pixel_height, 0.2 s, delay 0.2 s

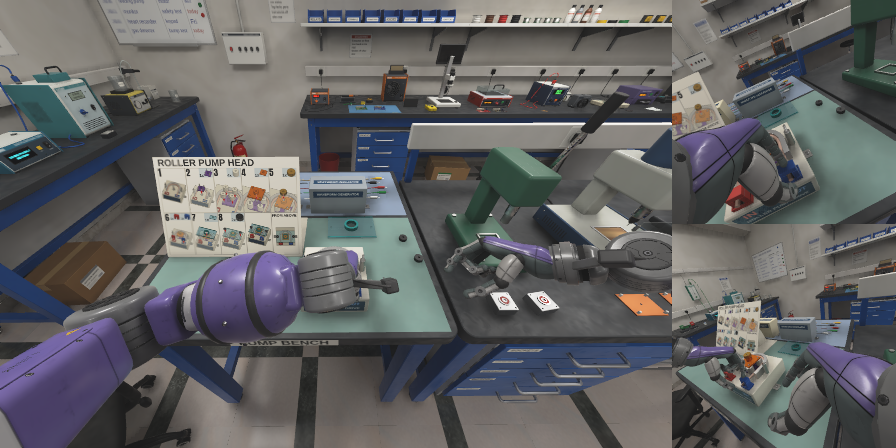R 237 361 251, -68 71 -19, -27 0 96, 26, tips 15 18 124, 15 75 125, 6 44 74, -10 40 66. L 41 434 279, 21 98 2, 2 1 -100, 14, tips 15 -26 125, 15 -67 125, 6 -43 74, -10 -41 66. Base. Head 0 41. Camera 546, 0 66 75, 100 0 0

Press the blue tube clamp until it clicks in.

R459278184t500500500i500500500m500500500r500500500 L353292094499501500501t500500500i500499500m500500500r500500500 B500500500
